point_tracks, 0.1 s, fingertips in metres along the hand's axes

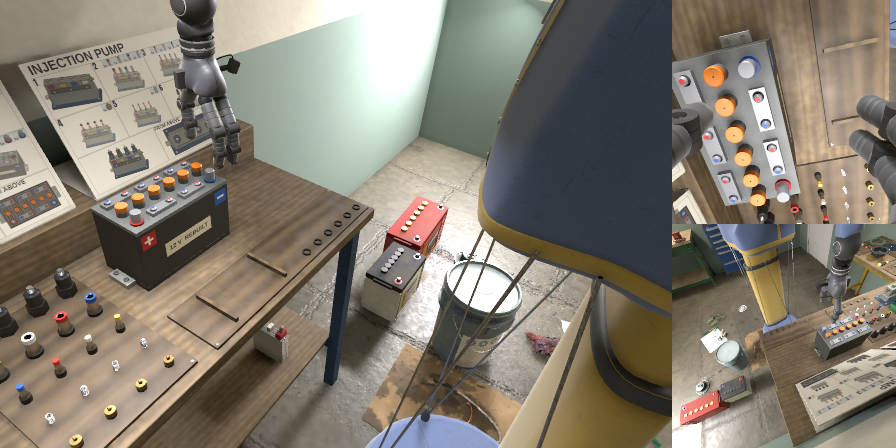R -260 -165 944, -8 80 60, 68 48 -56, 111, tips 0 -68 177, 15 66 179, -15 66 179. Base. Camera 1565, 9 -79 -61
0: (200.6, 83.3, 0.873)
1: (190.0, 129.3, 0.981)
2: (223.9, 154.3, 0.908)
3 thumb: (0.000, -0.068, 0.177)
4 index: (0.015, 0.066, 0.179)
5 middle: (-0.015, 0.066, 0.179)
base: (0.000, 0.000, 0.000)

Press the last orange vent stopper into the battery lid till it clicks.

0: (216.4, 78.8, 0.850)
1: (198.8, 122.7, 0.969)
2: (245.1, 156.1, 0.875)
3 thumb: (0.000, -0.089, 0.177)
4 index: (0.015, 0.086, 0.179)
5 middle: (-0.015, 0.087, 0.179)
base: (0.000, 0.000, -0.001)
